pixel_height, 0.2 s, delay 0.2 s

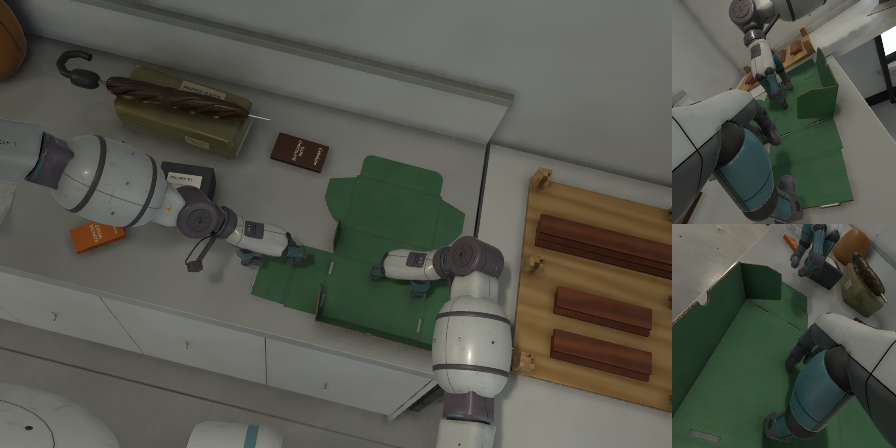R 260 1319 474, 0 100 1, -93 0 37, 48, tips 22 12 153, 21 107 155, 8 54 93. L -12 1281 506, 22 98 0, -98 22 -1, 29, tips 24 -24 133, 25 -92 135, 9 -54 93. Base. Camera 1342, 8 90 42, 100 -9 0

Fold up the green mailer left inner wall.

R396288006499499499514t495485499i501501500m500500500 L264264020500500486501t500500500i500500500m500500500 B500500500
